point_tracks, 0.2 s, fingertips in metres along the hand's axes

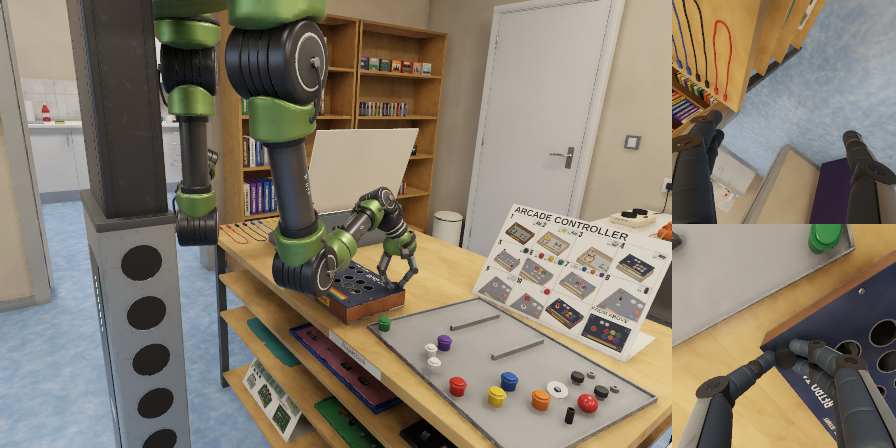R 165 163 1173, -5 95 29, -99 -1 -13, 13, tips 0 -16 144, 12 14 145, -12 15 145. L -500 -24 1464, -20 64 74, -51 58 -63, 126, tips 0 75 145, 12 -74 147, -12 -74 147. Base. Camera 1366, 4 -96 -29
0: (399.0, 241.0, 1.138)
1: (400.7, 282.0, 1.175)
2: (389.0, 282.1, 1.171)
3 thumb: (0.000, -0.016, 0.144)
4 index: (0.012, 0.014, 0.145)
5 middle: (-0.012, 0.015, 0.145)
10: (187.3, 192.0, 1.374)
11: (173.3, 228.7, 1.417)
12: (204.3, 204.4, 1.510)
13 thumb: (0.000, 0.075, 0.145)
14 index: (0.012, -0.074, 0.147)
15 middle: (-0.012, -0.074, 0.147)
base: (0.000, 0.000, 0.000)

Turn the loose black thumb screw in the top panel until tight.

0: (398.8, 240.5, 1.137)
1: (398.5, 282.6, 1.167)
2: (391.7, 280.9, 1.176)
3 thumb: (0.000, 0.003, 0.135)
4 index: (0.012, 0.001, 0.140)
5 middle: (-0.012, 0.002, 0.140)
10: (187.2, 192.0, 1.374)
11: (173.2, 228.7, 1.417)
12: (204.3, 204.4, 1.510)
